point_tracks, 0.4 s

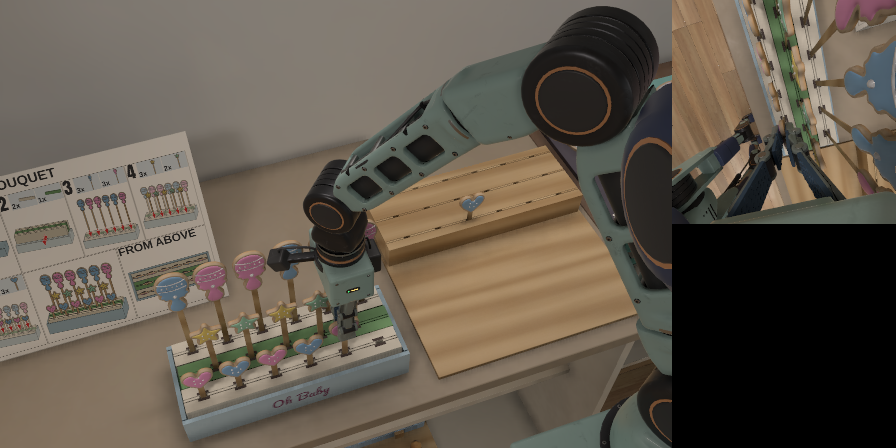R 12 148 1115, 3 64 76, -31 -72 62, 7. Base. Camera 1095, -3 -65 -76
0: (341.0, 275.4, 1.023)
1: (346.3, 331.2, 1.106)
2: (340.3, 316.3, 1.123)
base: (0.000, 0.000, 0.000)

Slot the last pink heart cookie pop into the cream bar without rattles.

0: (341.3, 279.8, 1.031)
1: (346.2, 334.3, 1.115)
2: (340.7, 320.7, 1.130)
